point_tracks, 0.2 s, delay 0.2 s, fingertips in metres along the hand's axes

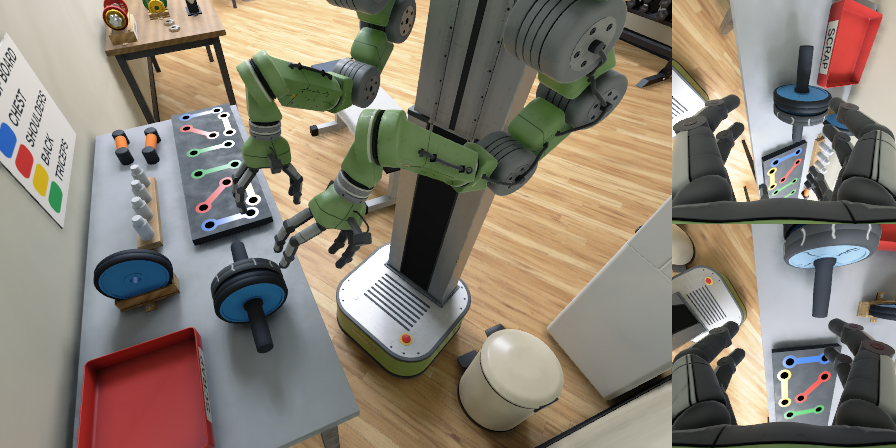R -146 -54 782, -8 79 61, -92 19 -35, 100, tips 18 -58 146, 18 58 147, -18 58 147, -18 -58 147. L -45 56 656, -44 71 54, -81 -7 -58, 99, tips 18 58 147, 18 -57 147, -18 -58 147, -18 58 147. Base. Camera 731, -3 -66 -75
0: (265.2, 147.5, 0.708)
1: (293.9, 193.7, 0.803)
2: (239.5, 202.6, 0.761)
3 thumb: (0.018, -0.058, 0.146)
4 index: (0.018, 0.058, 0.147)
5 middle: (-0.018, 0.058, 0.147)
6 ring: (-0.018, -0.058, 0.147)
10: (340.1, 204.7, 0.591)
11: (280.8, 252.9, 0.621)
12: (336.9, 254.3, 0.690)
13 thumb: (0.018, 0.058, 0.147)
14 index: (0.018, -0.057, 0.147)
15 middle: (-0.018, -0.058, 0.147)
16 ring: (-0.018, 0.058, 0.147)
base: (0.000, 0.000, 0.000)

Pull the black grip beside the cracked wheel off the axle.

0: (264.7, 147.3, 0.709)
1: (293.5, 193.5, 0.804)
2: (239.1, 202.5, 0.761)
3 thumb: (0.018, -0.058, 0.147)
10: (339.4, 204.3, 0.591)
11: (280.1, 252.5, 0.622)
12: (336.5, 253.9, 0.691)
14 index: (0.018, -0.058, 0.147)
base: (0.072, -0.017, -0.002)
